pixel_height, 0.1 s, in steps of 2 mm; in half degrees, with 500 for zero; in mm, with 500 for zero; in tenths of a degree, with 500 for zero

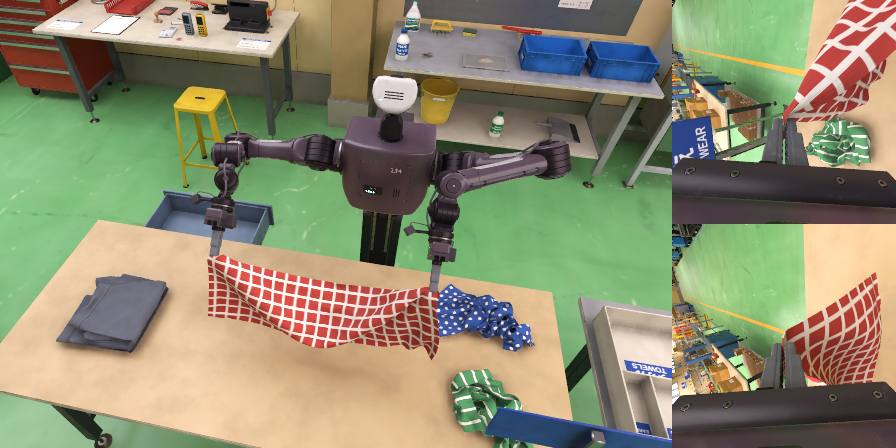R -335 991 844, -14 64 -75, 13 77 63, 3. L 273 991 725, -15 65 -75, 13 76 63, 3. Base. Camera 2217, 1 72 70, 100 -1 0

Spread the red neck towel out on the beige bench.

R214251614500500500503 L433287613500500500502 B499495500
